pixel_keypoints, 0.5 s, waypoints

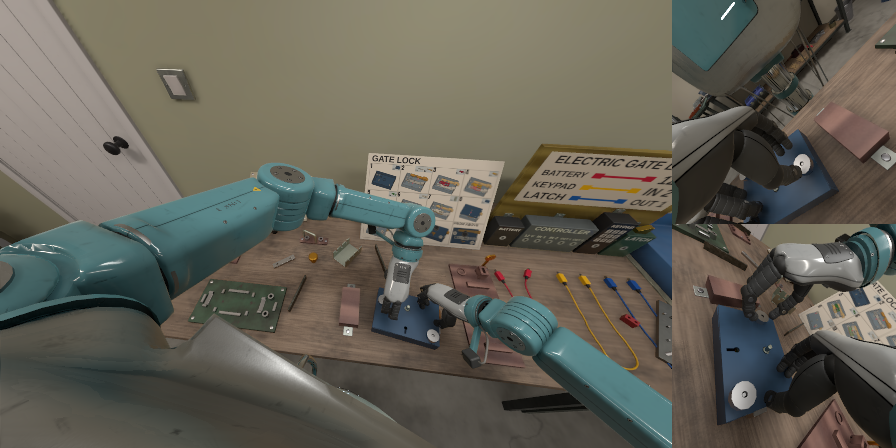R 240 224 566, 0 65 76, -45 -67 58, 33, tips 17 23 123, 21 70 125, 4 72 125. L 130 194 565, 0 66 75, 21 -73 65, 27, tips 15 -26 124, 21 -68 126, 4 -68 125. Base. Camera 620, 0 -67 -75

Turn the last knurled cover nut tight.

R610608518602654508585622516t498498501i500499500m500498500 L560575508547595512554627498t500505500i500495500m500495500
